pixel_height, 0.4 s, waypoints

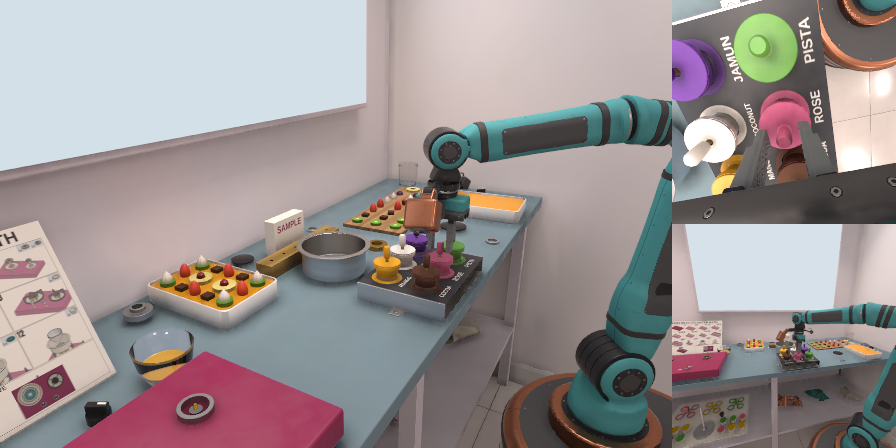R 230 413 1002, 0 100 0, 85 0 -53, 32. Base. Camera 524, -1 33 94, 100 2 0

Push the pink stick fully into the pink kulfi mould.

R439214185500500500500 B500500500
